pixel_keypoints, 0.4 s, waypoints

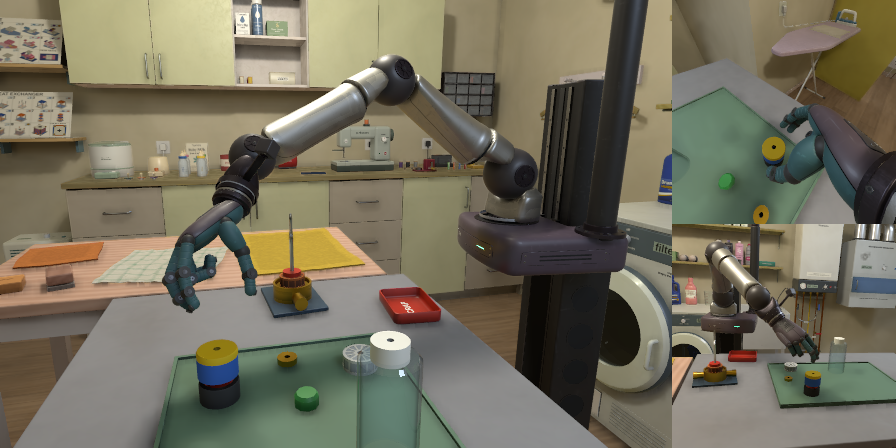R -154 93 581, 31 92 -22, -80 13 -58, 66, tips 15 6 124, 24 87 126, 6 88 125, -10 40 66, -21 39 60. Base. Camera 1187, 0 -97 -22

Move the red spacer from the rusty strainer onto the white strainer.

R409393685445490675397498712t500500500i500500500m500501500r500500500l500500500 B500500500
